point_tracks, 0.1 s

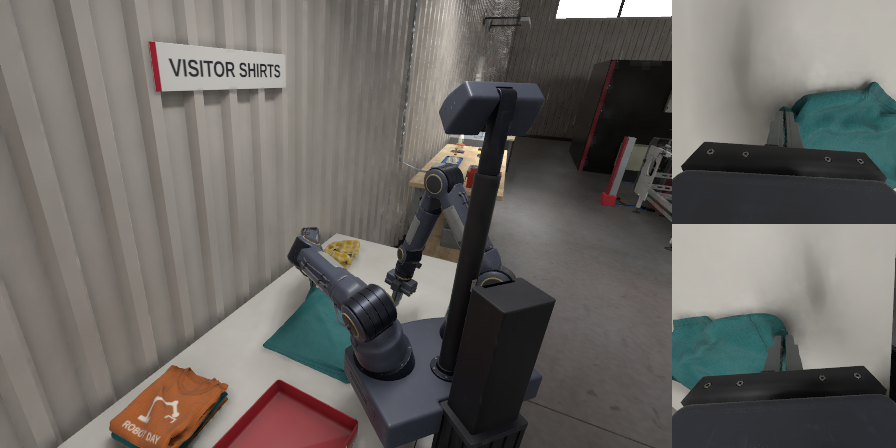R 228 300 1391, -15 87 47, 74 42 -53, 5. L -97 255 1548, 3 93 37, 97 5 -22, 2. Base. Camera 889, 4 -92 -39
0: (401.6, 276.1, 1.334)
1: (391.6, 299.2, 1.397)
2: (396.9, 302.6, 1.384)
10: (310.7, 257.4, 1.504)
11: (314.9, 282.7, 1.546)
12: (309.8, 282.2, 1.551)
base: (0.000, 0.000, 0.000)

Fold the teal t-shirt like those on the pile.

0: (405.8, 277.9, 1.325)
1: (394.6, 300.0, 1.392)
2: (400.1, 304.0, 1.378)
10: (308.5, 256.1, 1.505)
11: (313.2, 281.2, 1.547)
12: (308.6, 280.9, 1.551)
